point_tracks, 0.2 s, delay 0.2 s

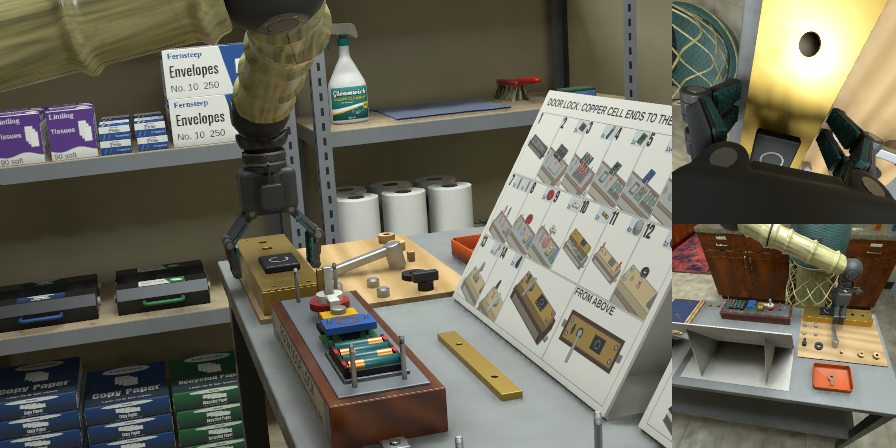R -90 62 1407, 8 97 21, 97 -12 19, 103. Camera 381, -8 -97 -21
0: (266.0, 185.4, 1.382)
1: (232.8, 271.0, 1.396)
2: (314.7, 259.9, 1.419)

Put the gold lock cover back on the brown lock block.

0: (266.3, 185.7, 1.382)
1: (243.4, 269.8, 1.398)
2: (304.9, 261.5, 1.416)
